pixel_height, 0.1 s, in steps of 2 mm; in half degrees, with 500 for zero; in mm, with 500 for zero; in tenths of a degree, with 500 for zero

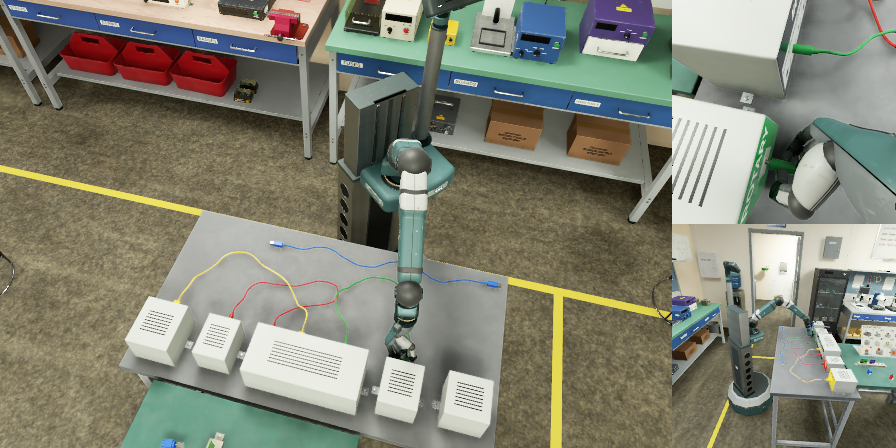R 213 1479 631, 42 60 -68, -60 75 29, 2, tips 16 34 106, 19 56 107, 7 46 62. Base. Camera 2369, 0 79 61, 100 0 0

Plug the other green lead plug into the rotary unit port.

R406364445493510496498t505517490i504483489m500500500 B500500500
